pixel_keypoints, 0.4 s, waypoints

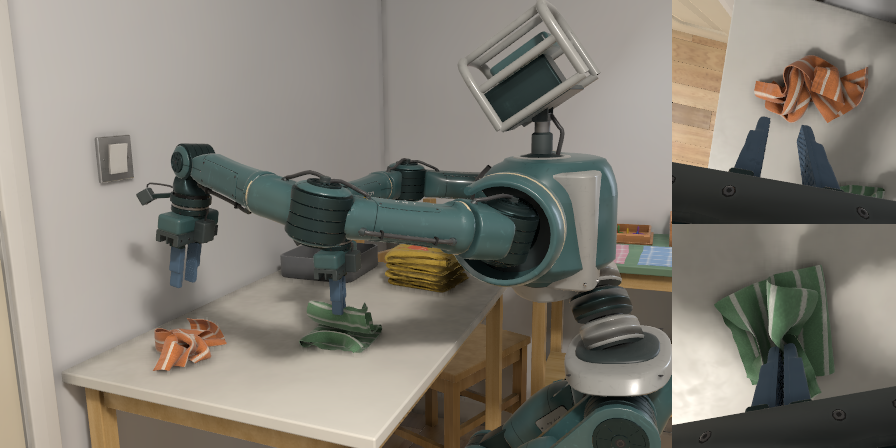R 6 161 1262, 6 97 23, 37 -24 90, 3. L -269 94 1153, -15 96 26, 44 -17 88, 29. Base. Camera 1237, -4 -98 -19

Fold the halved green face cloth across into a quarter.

R496559491497652489502644493 L354481500 B500500500
